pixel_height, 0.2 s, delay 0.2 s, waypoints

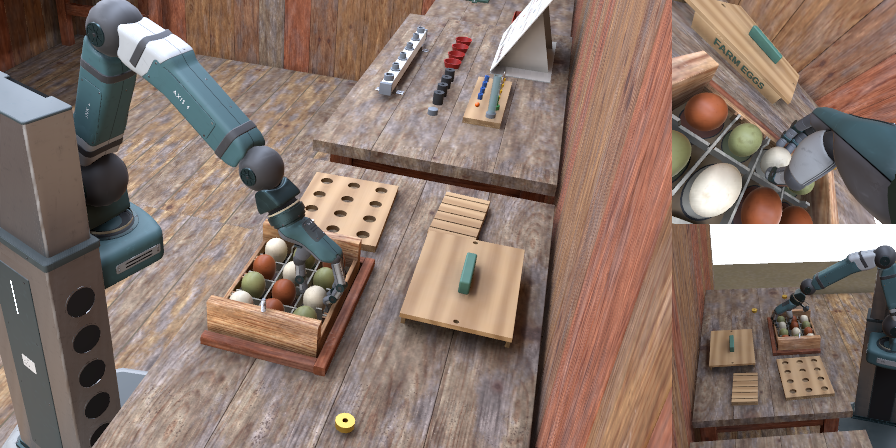R 13 803 1040, -4 99 -11, 91 -1 -41, 33, tips 15 23 124, 22 70 125, 4 72 125. Base. Camera 858, 3 54 84, 100 -6 0

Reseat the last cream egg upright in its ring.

R316290054500500500502t500498500i500502500m500502500 B500500500
